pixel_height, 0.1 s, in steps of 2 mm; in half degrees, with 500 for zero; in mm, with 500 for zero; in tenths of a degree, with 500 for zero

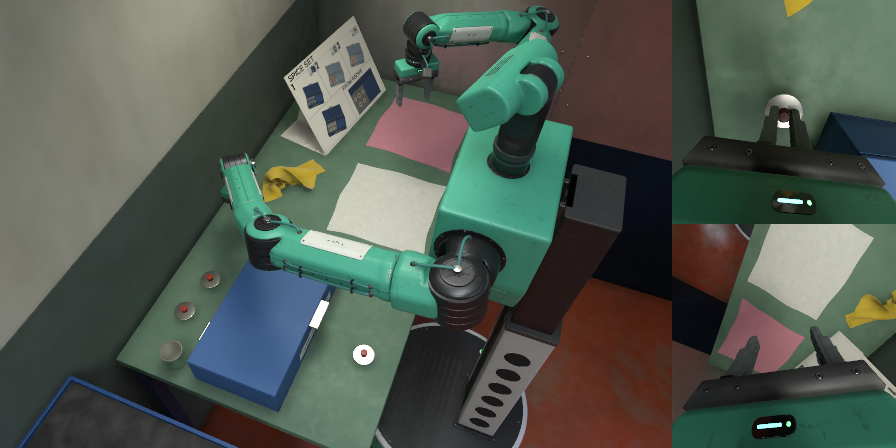R 210 955 1207, 1 100 -1, -95 1 -31, 73. L -270 1224 995, 1 100 -1, 93 -1 -37, 16. Base. Camera 2135, -1 78 62, 100 1 0

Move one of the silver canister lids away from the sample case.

R412097590 L254207456500500500494 B500500500
